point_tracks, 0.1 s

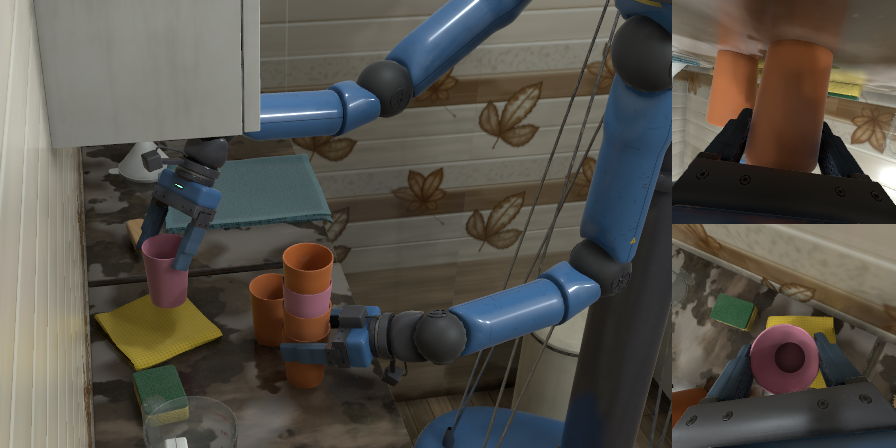R -269 45 1616, -39 92 7, -76 -36 54, 72. L -57 170 1581, -94 3 35, -29 50 -81, 75. Camera 1073, 4 -84 -54
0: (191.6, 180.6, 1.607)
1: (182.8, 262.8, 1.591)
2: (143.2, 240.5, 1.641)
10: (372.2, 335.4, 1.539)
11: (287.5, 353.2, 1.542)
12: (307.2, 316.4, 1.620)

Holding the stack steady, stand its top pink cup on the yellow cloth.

0: (183.9, 188.4, 1.621)
1: (172.1, 268.6, 1.609)
2: (137.8, 248.1, 1.653)
10: (372.2, 335.3, 1.539)
11: (289.5, 349.6, 1.550)
12: (305.5, 319.7, 1.613)
